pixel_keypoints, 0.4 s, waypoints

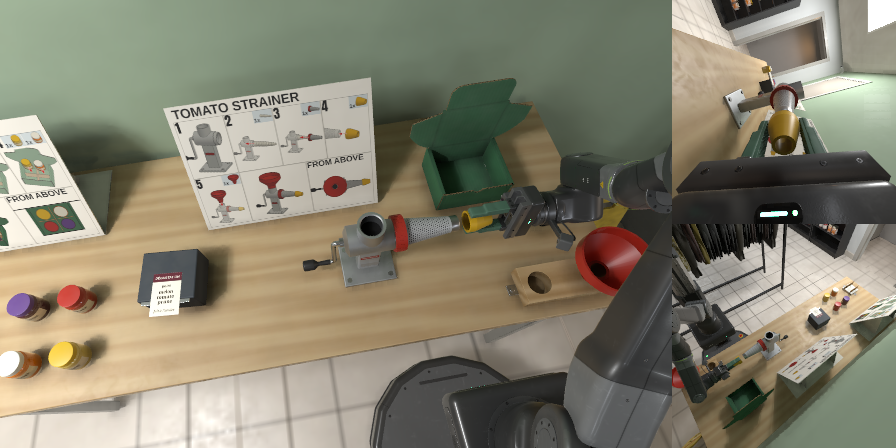R 272 -7 762, -99 16 -5, -6 -58 -81, 43. Base. Camera 844, -3 -42 -90

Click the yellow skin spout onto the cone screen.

R691479499631505494636482505 B500500500
